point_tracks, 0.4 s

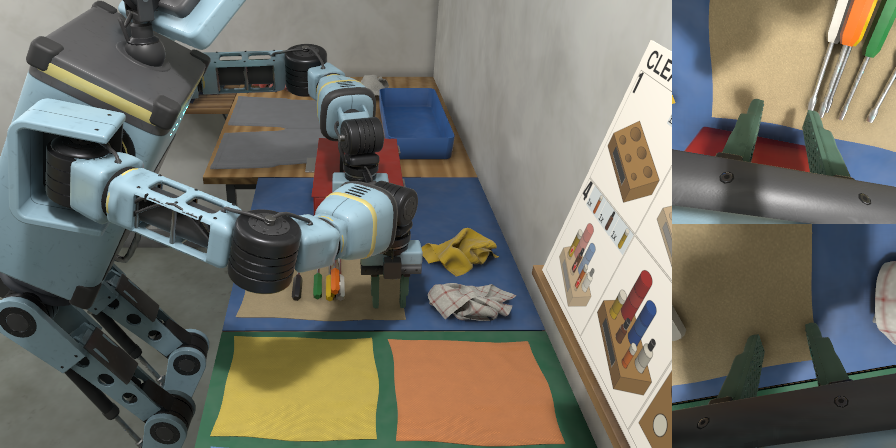R 102 146 1279, 1 88 48, 100 -2 1, 41. L 48 12 1394, -1 88 48, -100 -1 0, 39. Base. Camera 769, 0 -87 -48
0: (389.9, 245.4, 1.222)
1: (372.4, 299.7, 1.279)
2: (404.0, 299.1, 1.279)
10: (359.5, 176.4, 1.336)
11: (343.9, 228.6, 1.394)
12: (372.0, 228.9, 1.394)
base: (0.000, 0.000, 0.000)

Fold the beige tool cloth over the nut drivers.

0: (390.0, 245.4, 1.222)
1: (372.4, 299.6, 1.279)
2: (404.0, 299.1, 1.279)
10: (385.6, 188.2, 1.363)
11: (369.5, 238.9, 1.421)
12: (397.0, 239.2, 1.420)
